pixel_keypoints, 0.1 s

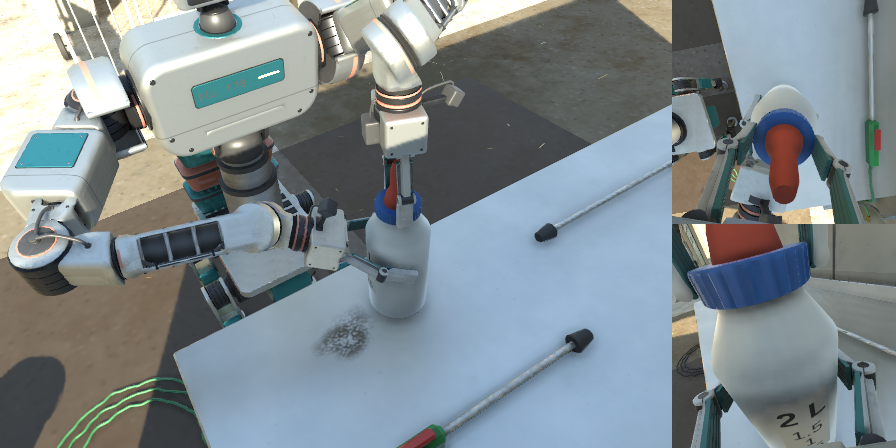R 124 48 879, 96 17 21, 4 69 -72, 108. L 101 -39 796, 8 73 68, 15 67 -73, 75. Camera 1598, -8 -72 -69

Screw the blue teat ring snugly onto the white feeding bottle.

R503523499561502498572576503 L561372503566490508555440499
